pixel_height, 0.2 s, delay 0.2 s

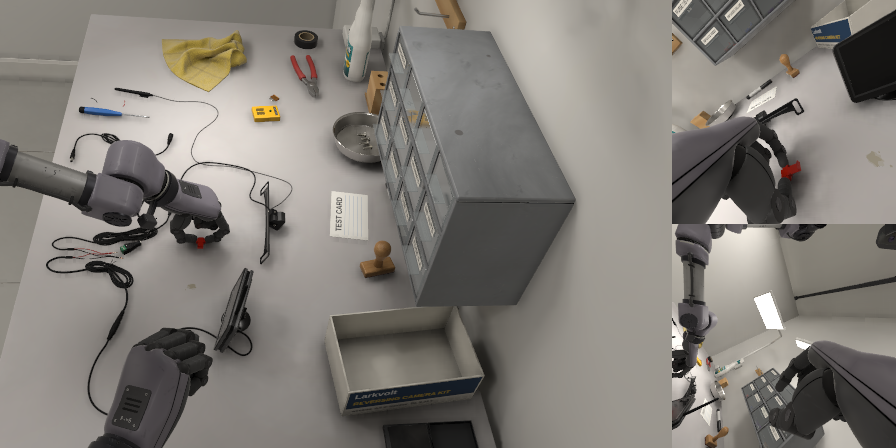R -73 669 401, 53 49 70, -11 -77 63, 11, tips 15 28 125, 22 64 125, 5 44 74, -11 40 66, -27 38 60. L -125 928 802, 4 100 1, -94 4 -34, 5, tips 15 -31 108, 22 -58 110, 5 -45 63, -12 -42 56, -28 -40 51. Base. Camera 934, 10 72 68, 99 -14 0

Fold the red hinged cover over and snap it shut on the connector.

R194356265500500500501t500501499i500500500m500500499r500500499l500500500 L198216082498505492495t502490496i499510495m500500500r500500500l500500500 B500500500
